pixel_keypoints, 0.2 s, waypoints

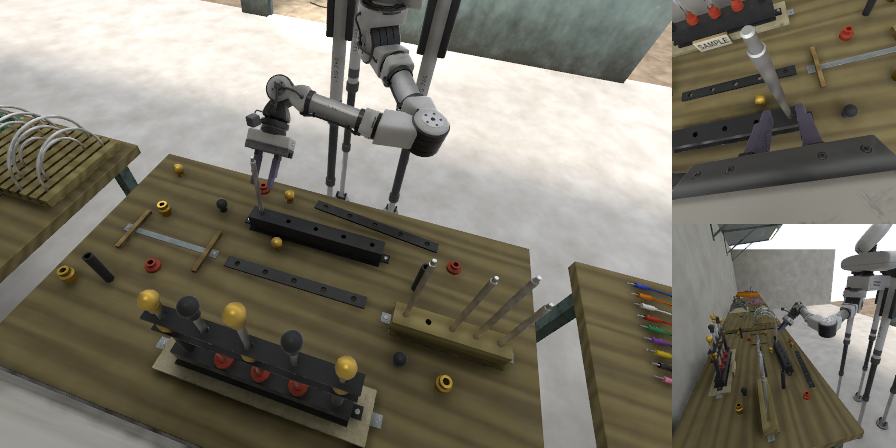R -185 -106 830, -25 96 13, -95 -26 14, 33. Base. Camera 1556, 5 -62 -78

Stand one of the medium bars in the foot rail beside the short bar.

R458363488458438488437431488 B500500500
